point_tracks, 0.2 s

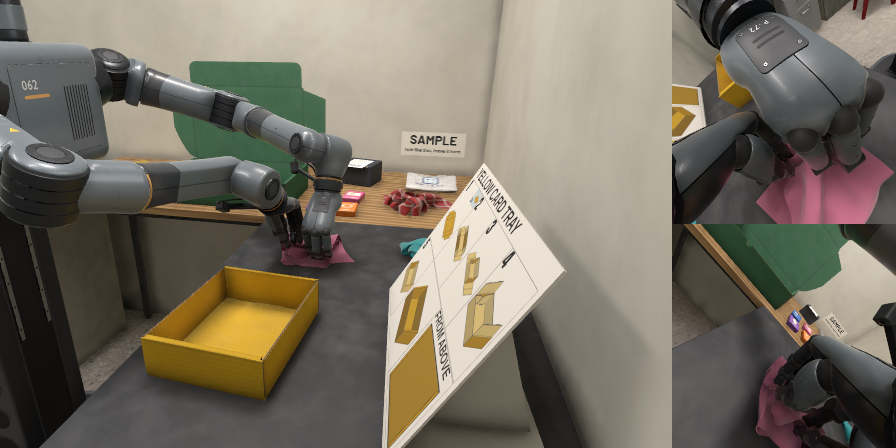R -111 37 1039, 19 85 49, 14 -51 85, 0, tips 16 40 123, 24 54 125, 6 54 125, -13 48 121. L -42 61 1017, 5 82 57, 25 -57 78, 0, tips 16 -37 125, 24 -53 126, 6 -52 126, -13 -47 121. Base. Camera 444, 1 -93 -35
0: (272.7, 192.9, 0.981)
1: (285.3, 241.7, 1.031)
2: (287.4, 236.9, 1.048)
3: (0.016, 0.040, 0.123)
4: (0.024, 0.054, 0.125)
5: (0.006, 0.054, 0.125)
6: (-0.013, 0.048, 0.121)
10: (311.9, 205.1, 0.948)
11: (317.4, 247.5, 1.024)
12: (314.8, 252.9, 1.009)
13: (0.016, -0.037, 0.125)
14: (0.024, -0.053, 0.126)
15: (0.006, -0.052, 0.126)
16: (-0.013, -0.047, 0.121)
base: (0.000, 0.000, 0.000)

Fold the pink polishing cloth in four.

0: (271.2, 194.8, 0.974)
1: (285.6, 242.3, 1.029)
2: (287.4, 237.1, 1.045)
3: (0.018, 0.048, 0.120)
4: (0.023, 0.047, 0.122)
5: (0.006, 0.051, 0.123)
10: (312.2, 205.7, 0.939)
11: (317.6, 246.9, 1.019)
12: (315.2, 252.7, 1.004)
13: (0.018, -0.055, 0.119)
14: (0.023, -0.042, 0.122)
15: (0.006, -0.045, 0.123)
base: (0.000, 0.000, -0.001)
